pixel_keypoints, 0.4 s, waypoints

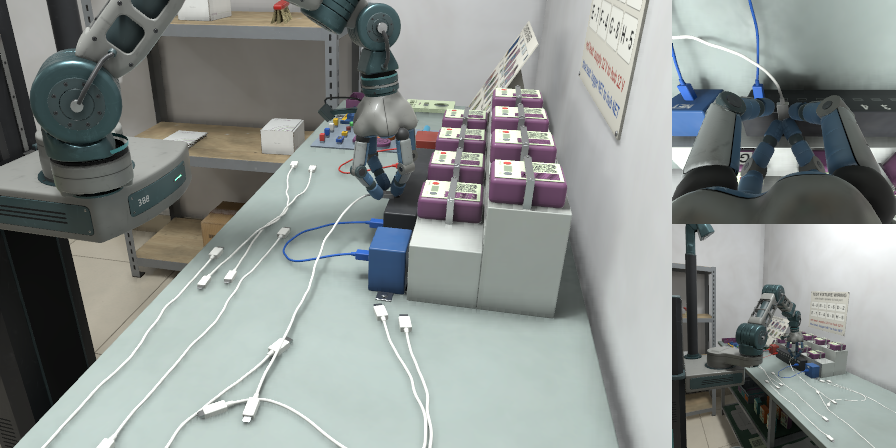R 96 -68 1007, 15 91 40, 85 -32 42, 18, tips 0 -30 158, 22 0 157, 0 7 158, -11 0 158. Base. Camera 1276, -1 -90 -44

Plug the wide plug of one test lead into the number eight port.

R542340503548444505559438498t500500500i506500500m500488493r512500494 B500500500
